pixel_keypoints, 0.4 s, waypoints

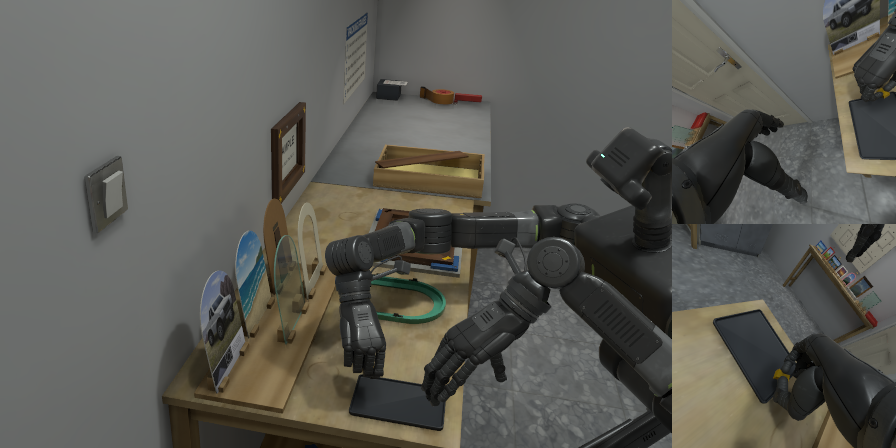R 60 278 1181, -3 90 44, 26 43 -86, 0, tips 18 34 106, 19 55 108, 6 43 71, -10 40 63, -21 39 57. L 192 233 939, -3 90 44, 96 -9 25, 96, tips 15 12 123, 21 -106 124, 4 -106 125, -13 -107 122, -28 -104 102. Base. Camera 804, 3 -90 -43

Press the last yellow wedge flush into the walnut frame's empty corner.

R540563545537636544536648540t500503499i500497499m500500496r500501496l500500497 L637630501662722500591740500 B500500500
